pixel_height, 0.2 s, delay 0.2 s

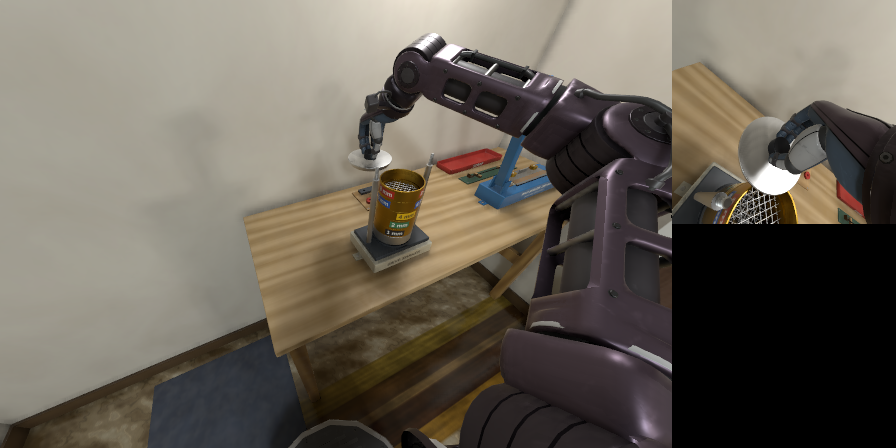R 74 229 499, -1 100 0, -42 0 91, 21, tips 12 23 104, 17 56 106, 3 56 105, -11 51 102, -23 52 92. Base. Head -20 42. Camera 502, -1 67 74, 100 2 0

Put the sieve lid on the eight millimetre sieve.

R402160270500500500485t502518494i500488497m501494498r500500500l500501500 B500500500
